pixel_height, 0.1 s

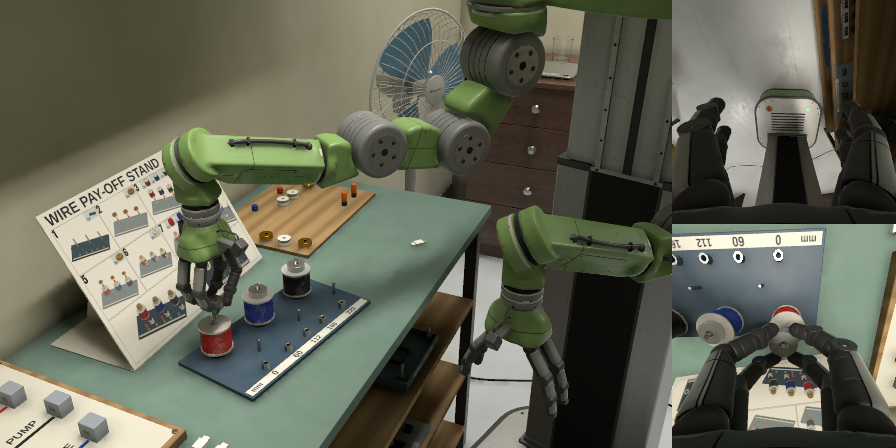R -223 634 998, 1 100 1, -59 1 -81, 10, tips 19 -13 146, 18 13 146, -18 11 146, -18 -11 145. L 255 718 871, 0 100 0, -74 0 67, 126, tips 18 74 147, 18 -74 147, -18 -74 147, -18 74 147. Base. Camera 748, -1 45 89, 100 3 0

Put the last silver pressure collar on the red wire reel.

R210299115499500501490t498506498i501491496m501495498r501506497 L512380031 B500500500
